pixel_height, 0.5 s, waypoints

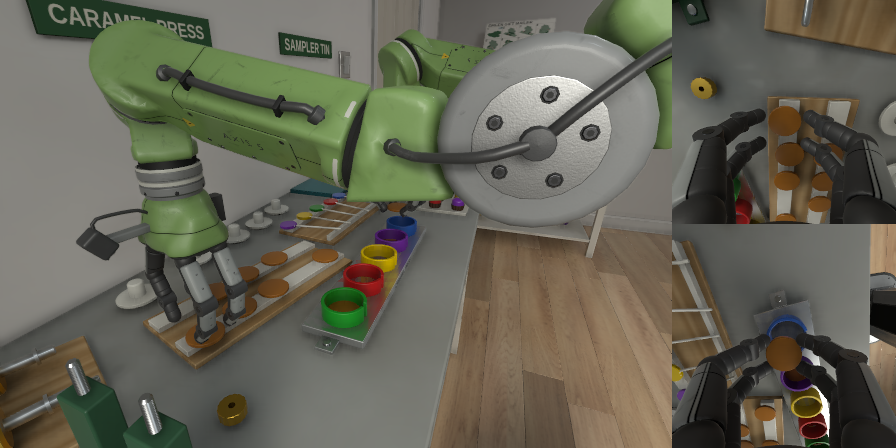R 114 228 636, -1 100 0, 78 1 -62, 28, tips 18 -22 146, 18 21 146, -18 22 146, -18 -21 147. L -166 248 335, 0 100 0, -79 0 62, 41, tips 18 29 146, 18 -28 146, -18 -29 146, -18 29 147. Base. Camera 298, -1 39 92, 100 3 0

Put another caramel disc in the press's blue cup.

R401209058500500499485t500502499i500498499m500497499r500503499 L200312049500500500501t500500500i500500500m500500500r500499500 B500500500
